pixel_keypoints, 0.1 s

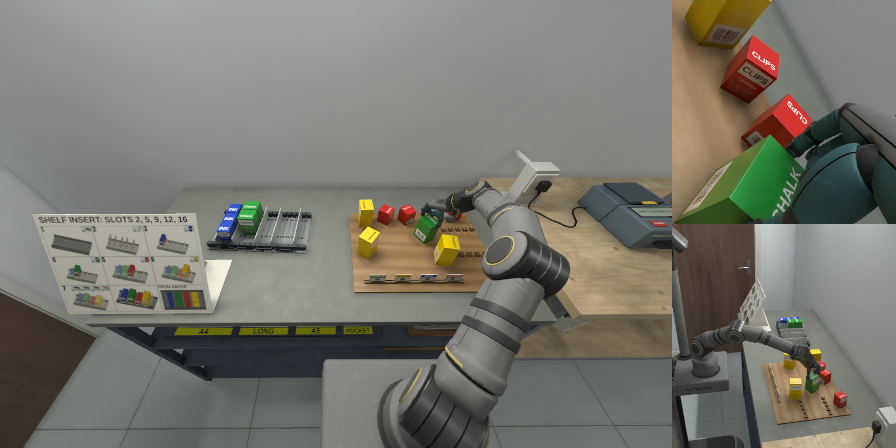R 333 -10 831, 0 69 72, -48 -63 61, 35, tips 13 6 104, 13 70 106, 5 37 59. Base. Head 0 46. Camera 682, 0 -70 -72

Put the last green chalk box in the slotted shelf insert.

R603455500595500506587489495t501518499i501484498m500500496 B500500500
